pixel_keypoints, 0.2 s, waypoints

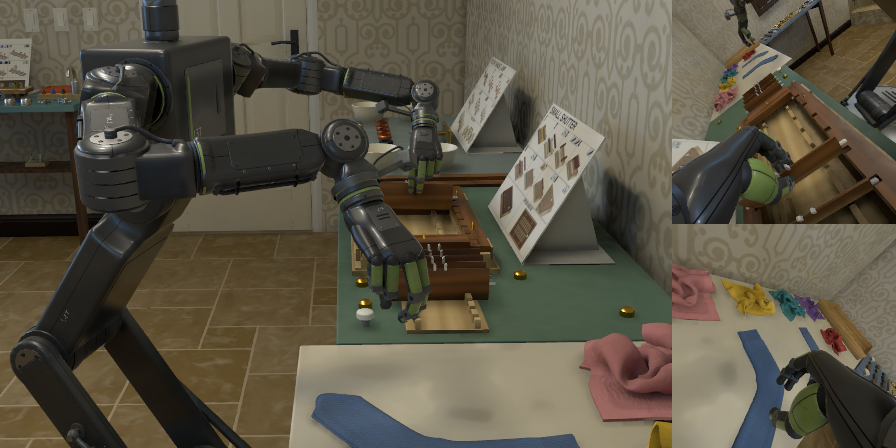R 81 108 1098, 2 95 30, 57 23 -79, 32, tips 15 24 124, 24 70 125, 6 70 125, -10 40 67, -21 39 59. L 183 -84 1925, -5 95 30, 4 -30 95, 4, tips 14 -36 124, 23 -55 125, 6 -54 125, -10 -43 56, -22 -42 50. Base. Camera 588, -2 -95 -30

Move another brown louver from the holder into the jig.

R560490500549612498571628502t500500500i500500500m500500501r500500499l500500501 L581370500578445499579447502t500484495i499507497m500510495r500500500l500500500 B500500500
